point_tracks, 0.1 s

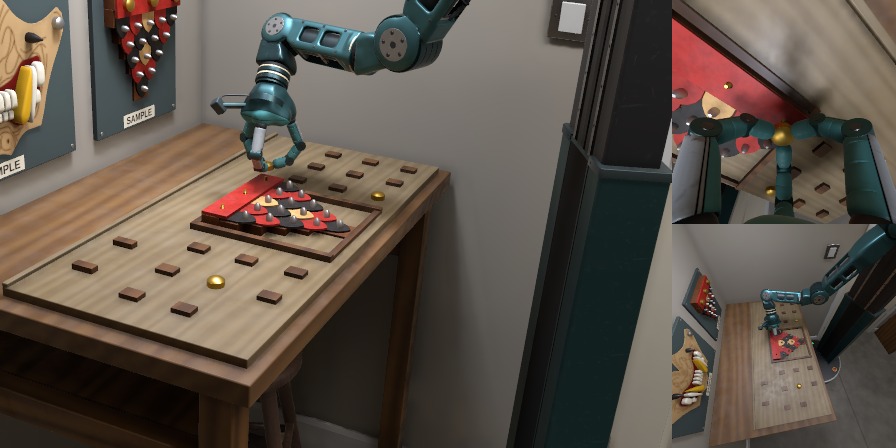R -127 -101 1569, -7 92 39, 25 -37 90, 21, tips 0 -20 136, 16 9 137, -15 9 136. Base. Camera 601, 7 -92 -39
0: (268.2, 104.2, 1.522)
1: (262.2, 171.3, 1.551)
2: (269.5, 164.4, 1.588)
3: (0.000, -0.020, 0.136)
4: (0.016, 0.009, 0.137)
5: (-0.015, 0.009, 0.136)
base: (0.000, 0.000, 0.000)

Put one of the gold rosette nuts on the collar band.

0: (268.5, 110.4, 1.528)
1: (263.8, 175.8, 1.563)
2: (268.4, 171.3, 1.587)
3: (0.000, -0.014, 0.132)
4: (0.002, 0.001, 0.128)
5: (-0.002, 0.001, 0.128)
